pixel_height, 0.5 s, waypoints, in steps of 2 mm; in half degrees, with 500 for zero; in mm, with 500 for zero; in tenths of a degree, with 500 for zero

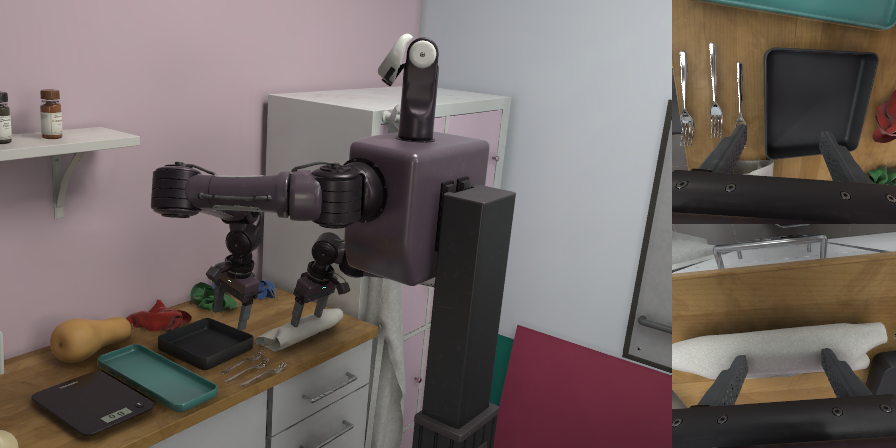R -31 762 1774, -20 96 17, -64 0 -77, 80. L -215 715 1645, -16 98 14, -75 -21 63, 79. Base. Camera 1708, 2 27 96, 100 -6 0

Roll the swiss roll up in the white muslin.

R303311478500500499500 L229315496 B500500500
